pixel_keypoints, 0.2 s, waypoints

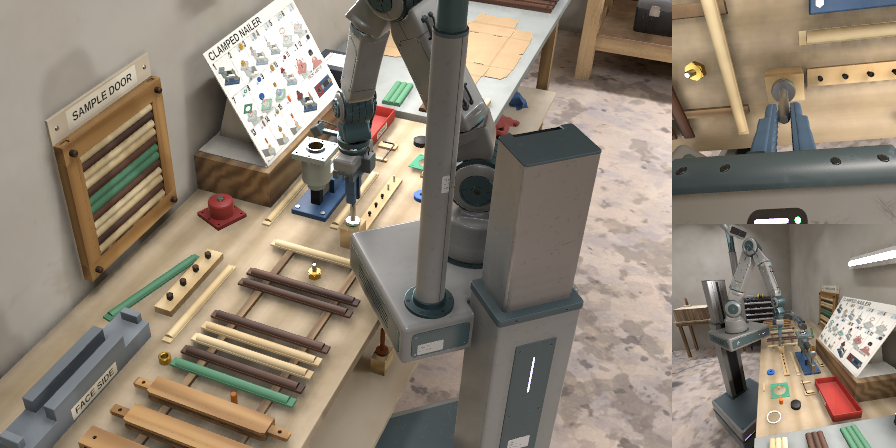R 38 -62 1853, 1 81 59, 42 -54 73, 13. Base. Camera 1179, -1 -81 -59

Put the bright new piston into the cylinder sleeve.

R516387500514460502518453497 B500500500
